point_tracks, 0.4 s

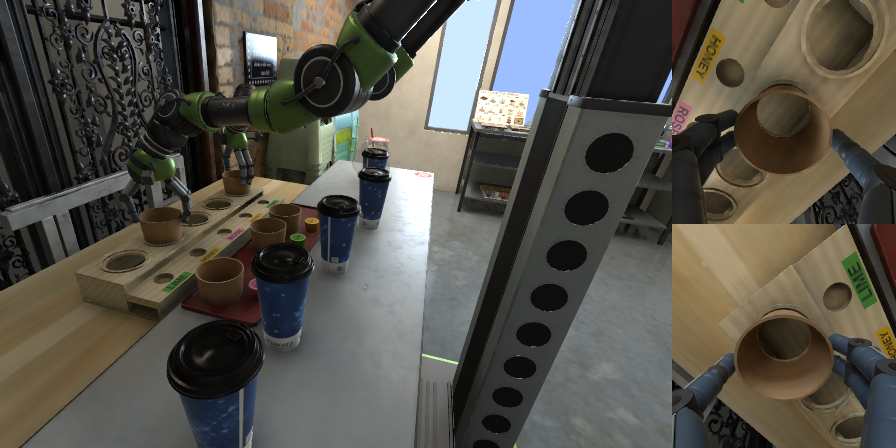R -305 -149 1060, -7 90 43, 70 35 -62, 85, tips 0 -52 145, 12 50 147, -12 50 147. L -394 -18 771, -7 90 43, -97 5 -26, 85, tips 0 52 146, 12 -51 147, -12 -51 147. Base. Camera 438, 7 -90 -43
0: (233.8, 135.5, 1.009)
1: (227.4, 170.4, 1.093)
2: (245.0, 179.5, 1.027)
3: (0.000, -0.052, 0.145)
4: (0.012, 0.050, 0.147)
5: (-0.012, 0.050, 0.147)
10: (150.5, 162.7, 0.719)
11: (132.9, 215.9, 0.757)
12: (184.5, 213.9, 0.784)
13: (0.000, 0.052, 0.146)
14: (0.012, -0.051, 0.147)
15: (-0.012, -0.051, 0.147)
base: (0.000, 0.000, 0.000)

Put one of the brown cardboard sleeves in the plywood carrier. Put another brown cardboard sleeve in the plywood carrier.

0: (233.7, 135.5, 1.009)
1: (226.3, 169.8, 1.097)
2: (246.1, 180.0, 1.023)
3: (0.000, -0.058, 0.145)
4: (0.012, 0.057, 0.147)
5: (-0.012, 0.057, 0.147)
10: (150.4, 162.9, 0.719)
11: (129.5, 216.2, 0.756)
12: (187.4, 214.0, 0.786)
13: (0.000, 0.059, 0.146)
14: (0.012, -0.057, 0.147)
15: (-0.012, -0.057, 0.147)
